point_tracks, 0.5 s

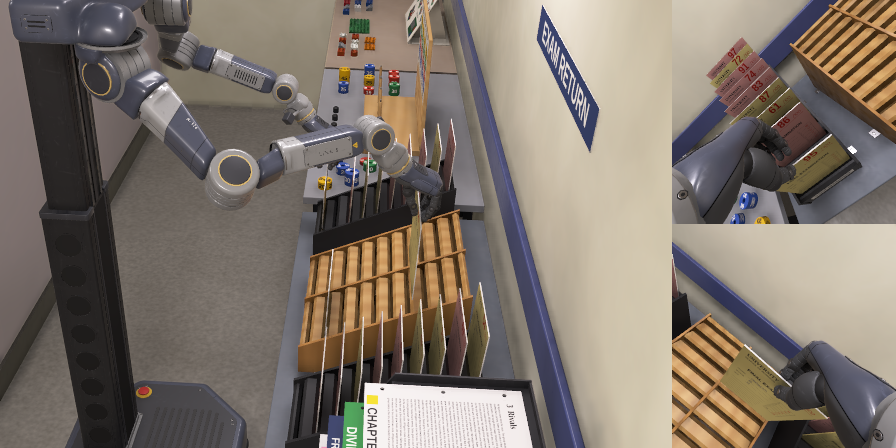R 179 -31 1762, -2 78 63, 99 -6 11, 0, tips 15 39 125, 20 52 126, 3 50 125, -13 48 121, -27 49 110. L -30 -166 2272, -3 85 53, -99 -10 11, 14, tips 15 -33 125, 20 -62 125, 4 -61 125, -12 -62 122, -27 -64 110. Base. Camera 2014, 3 -85 -53
0: (423.4, 162.8, 1.686)
1: (413.8, 209.0, 1.761)
2: (422.9, 208.5, 1.763)
3: (0.015, 0.039, 0.125)
4: (0.020, 0.052, 0.126)
5: (0.003, 0.050, 0.125)
6: (-0.013, 0.048, 0.121)
7: (-0.027, 0.049, 0.110)
10: (325.1, 123.7, 2.209)
11: (318.2, 162.6, 2.274)
12: (330.2, 163.8, 2.270)
13: (0.015, -0.033, 0.125)
14: (0.020, -0.062, 0.125)
15: (0.004, -0.061, 0.125)
16: (-0.012, -0.062, 0.122)
17: (-0.027, -0.064, 0.110)
base: (0.000, 0.000, 0.000)

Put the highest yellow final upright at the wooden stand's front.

0: (419.6, 176.7, 1.709)
1: (410.5, 222.0, 1.783)
2: (419.6, 221.5, 1.785)
3: (0.014, 0.051, 0.120)
4: (0.021, 0.043, 0.123)
5: (0.004, 0.047, 0.124)
6: (-0.013, 0.047, 0.121)
7: (-0.027, 0.048, 0.110)
10: (325.2, 131.5, 2.220)
11: (318.4, 170.0, 2.286)
12: (330.2, 171.2, 2.282)
15: (0.004, -0.062, 0.125)
